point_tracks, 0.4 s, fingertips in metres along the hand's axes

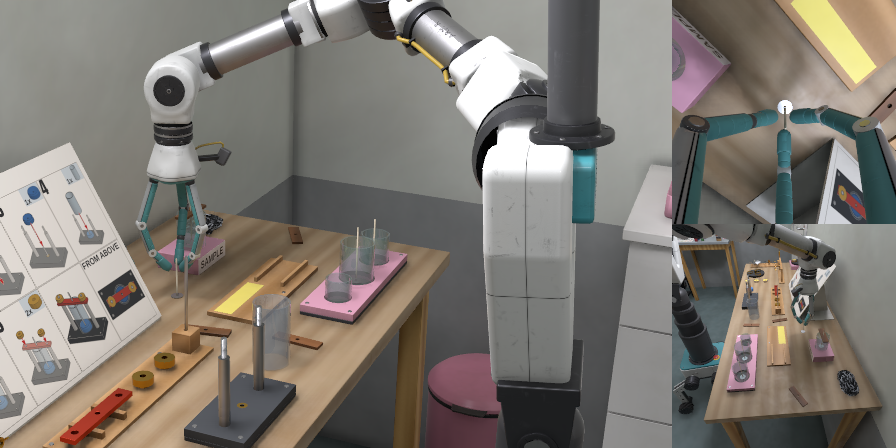R -256 61 1754, -3 93 36, -10 35 -93, 15, tips 0 -14 200, 12 7 200, -12 7 200. Base. Camera 755, 3 -93 -36
0: (173.8, 190.5, 1.711)
1: (177.9, 256.9, 1.770)
2: (172.8, 265.3, 1.738)
3 thumb: (0.000, -0.014, 0.200)
4 index: (0.012, 0.007, 0.200)
5 middle: (-0.012, 0.007, 0.200)
base: (0.000, 0.000, 0.000)

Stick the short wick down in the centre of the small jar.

0: (173.8, 190.7, 1.711)
1: (176.9, 258.8, 1.763)
2: (173.9, 263.6, 1.744)
3 thumb: (0.000, -0.006, 0.200)
4 index: (0.004, 0.002, 0.200)
5 middle: (-0.005, 0.003, 0.200)
